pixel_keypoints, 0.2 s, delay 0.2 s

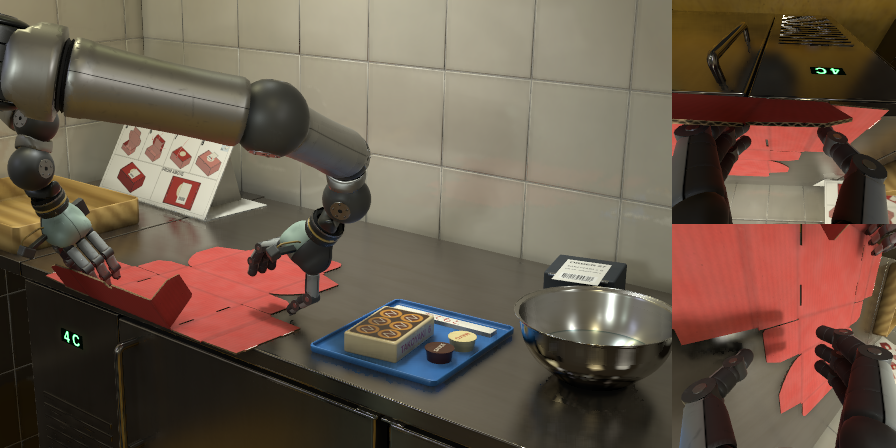R -98 106 1729, -49 62 61, -58 -76 31, 72, tips 0 -45 145, 23 44 146, 0 44 146, -23 44 147. L -446 88 1837, 29 78 55, -72 -20 66, 79, tips 0 49 145, 23 -47 147, 0 -48 147, -23 -47 147. Base. Camera 632, 0 -96 -28

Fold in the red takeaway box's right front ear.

R475527500458624500426558500t500500500i500500500m500501500r500500500 L219497494234565494264583496t500500500i500500500m500500500r500500500 B500500500
